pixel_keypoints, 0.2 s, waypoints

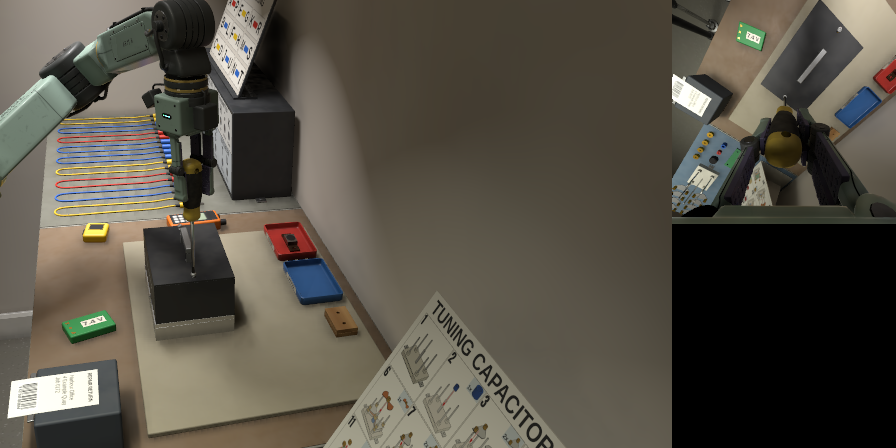R -226 -61 1107, -4 91 42, 55 -33 77, 32. Base. Camera 750, 7 -89 -45

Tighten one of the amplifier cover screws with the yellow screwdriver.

R355331502342445510369441491 B500500500
